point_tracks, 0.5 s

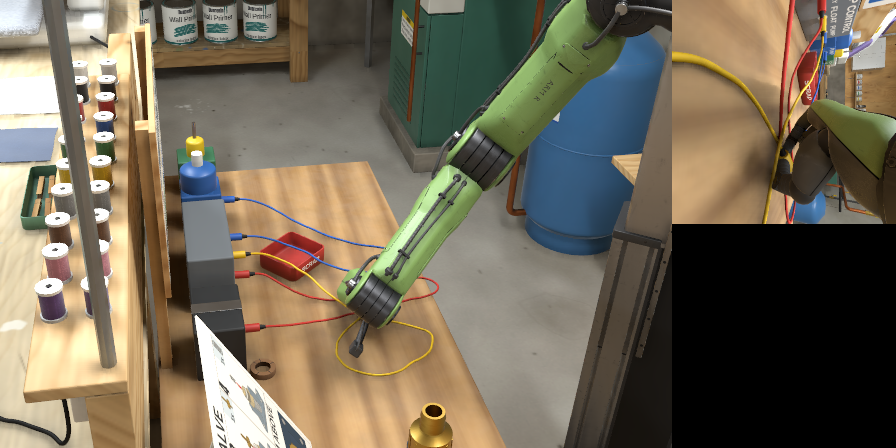R 74 149 1534, 49 32 81, -69 -42 59, 2, tips 17 33 107, 18 57 109, 7 44 65, -10 41 57. Base. Camera 949, 2 -84 -53
0: (343.5, 288.9, 1.437)
1: (380.6, 309.2, 1.528)
2: (371.5, 303.3, 1.541)
3: (0.017, 0.033, 0.107)
4: (0.018, 0.057, 0.109)
5: (0.007, 0.044, 0.065)
6: (-0.010, 0.041, 0.057)
base: (0.000, 0.000, 0.000)

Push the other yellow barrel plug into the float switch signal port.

0: (347.0, 264.9, 1.443)
1: (376.4, 277.4, 1.547)
2: (366.6, 274.4, 1.556)
3: (0.019, 0.044, 0.101)
4: (0.021, 0.043, 0.102)
5: (0.007, 0.046, 0.062)
6: (-0.010, 0.043, 0.055)
base: (0.000, 0.000, -0.001)
